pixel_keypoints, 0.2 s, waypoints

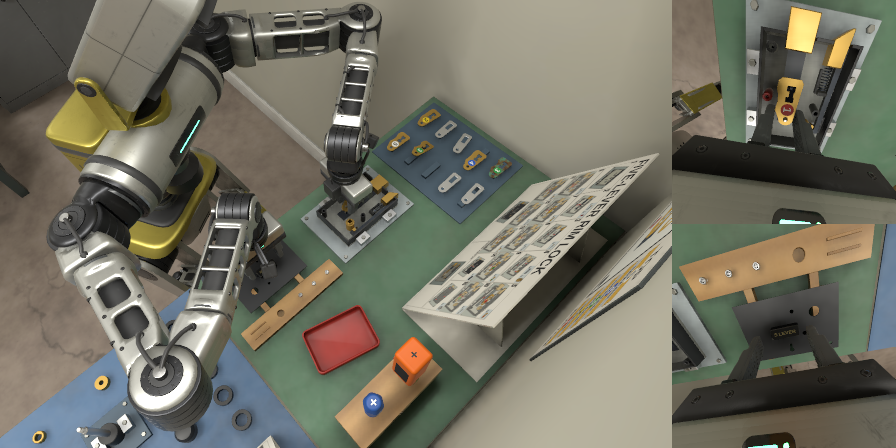R -145 78 928, 7 47 88, -74 62 -27, 61. L 24 -46 998, 5 46 89, 62 68 -38, 26. Base. Camera 896, -6 -47 -88

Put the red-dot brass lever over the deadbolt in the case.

L508425506516479507504461504 B500500500
